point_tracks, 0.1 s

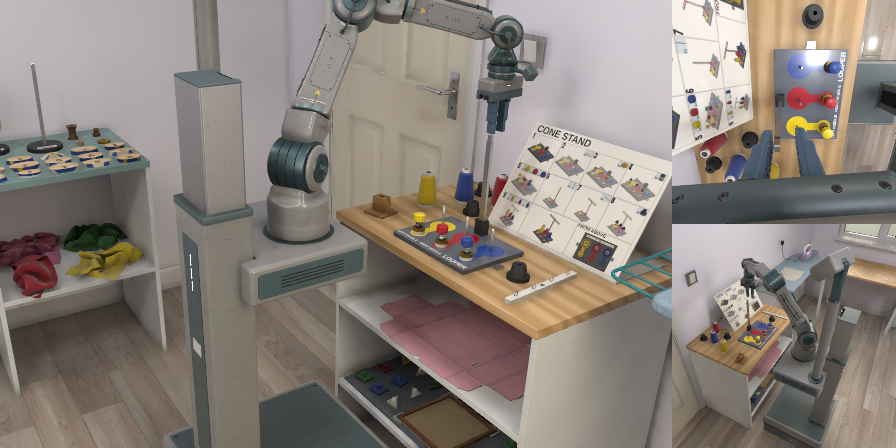R 385 -232 1730, -2 92 39, -79 23 -57, 24. Base. Camera 1524, 1 -92 -39
0: (500.4, 76.5, 1.683)
1: (501.0, 125.0, 1.743)
2: (489.0, 127.8, 1.718)
base: (0.000, 0.000, 0.000)

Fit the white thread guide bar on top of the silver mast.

0: (506.2, 86.3, 1.656)
1: (505.3, 134.9, 1.718)
2: (495.8, 138.5, 1.688)
